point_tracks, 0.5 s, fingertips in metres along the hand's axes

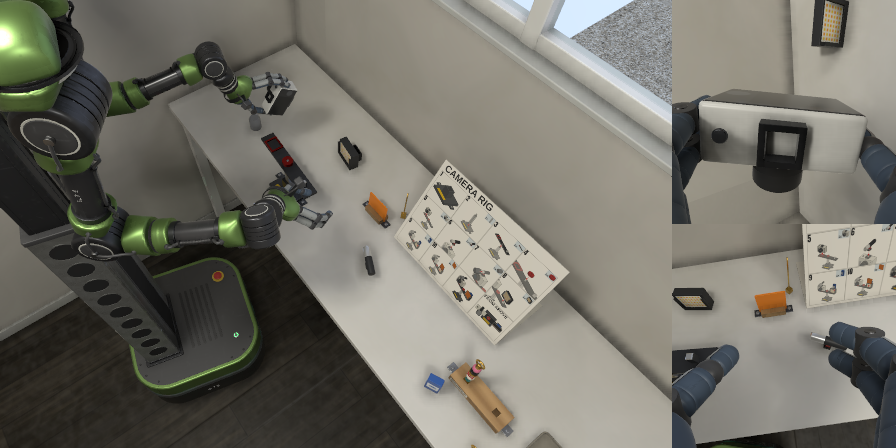R -51 -48 1249, 64 -1 76, 54 72 -44, 69, tips 0 -44 146, 12 42 147, -12 42 147. L -180 -375 1495, 82 5 58, -48 60 63, 98, tips 0 56 147, 12 -58 148, -12 -59 148. Base. Camera 2124, 0 -53 -85
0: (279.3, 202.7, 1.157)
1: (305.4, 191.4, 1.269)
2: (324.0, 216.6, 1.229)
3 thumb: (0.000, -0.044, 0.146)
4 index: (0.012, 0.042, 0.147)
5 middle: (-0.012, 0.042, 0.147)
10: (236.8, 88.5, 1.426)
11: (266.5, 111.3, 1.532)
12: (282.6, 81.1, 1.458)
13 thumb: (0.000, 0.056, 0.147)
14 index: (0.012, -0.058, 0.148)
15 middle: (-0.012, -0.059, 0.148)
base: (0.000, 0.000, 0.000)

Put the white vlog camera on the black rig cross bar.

0: (279.3, 202.7, 1.157)
1: (305.3, 191.3, 1.269)
2: (324.0, 216.6, 1.229)
3 thumb: (0.000, -0.044, 0.145)
4 index: (0.012, 0.043, 0.147)
5 middle: (-0.012, 0.043, 0.147)
10: (235.6, 94.5, 1.395)
11: (266.3, 116.6, 1.497)
12: (275.6, 82.9, 1.457)
13 thumb: (0.000, 0.023, 0.145)
14 index: (0.012, -0.031, 0.148)
15 middle: (-0.012, -0.032, 0.148)
